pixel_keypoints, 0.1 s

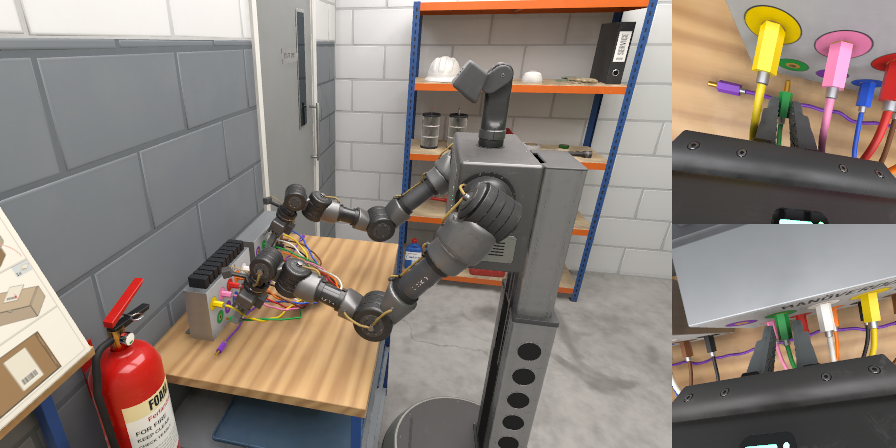R -233 70 1476, -47 76 45, 23 -39 89, 22. L -280 263 1185, -47 76 45, 22 -39 89, 15. Base. Camera 771, 0 -92 -40

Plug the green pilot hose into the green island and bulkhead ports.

R448489500 L413591503398631497395637508 B500500500
